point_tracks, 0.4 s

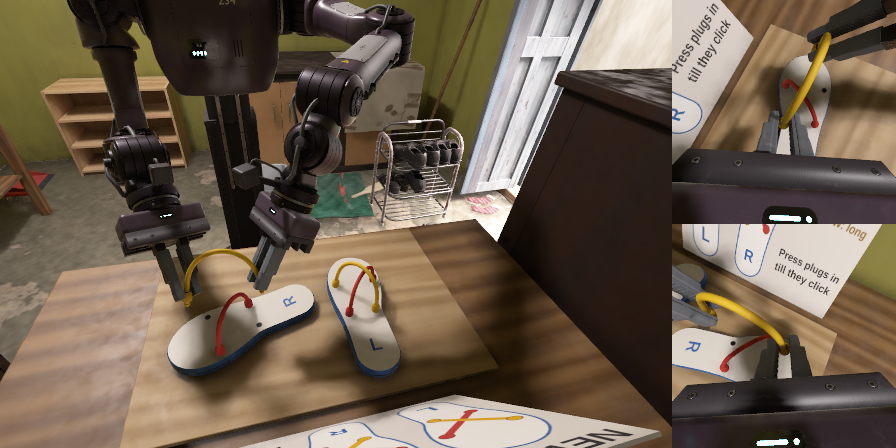R -215 94 477, 38 92 -11, -70 21 -68, 13. L -116 82 501, -41 90 16, -59 -40 70, 12. Camera 511, 3 -79 -61
0: (158.3, 212.3, 0.490)
1: (196.7, 284.7, 0.488)
2: (173.7, 292.6, 0.465)
10: (288.9, 205.1, 0.482)
11: (253.7, 271.8, 0.513)
12: (263.0, 282.7, 0.490)

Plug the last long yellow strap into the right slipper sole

0: (175.2, 224.2, 0.536)
1: (204.4, 292.9, 0.532)
2: (191.3, 297.5, 0.522)
10: (292.9, 236.0, 0.505)
11: (252.9, 296.6, 0.529)
12: (258.9, 304.5, 0.516)
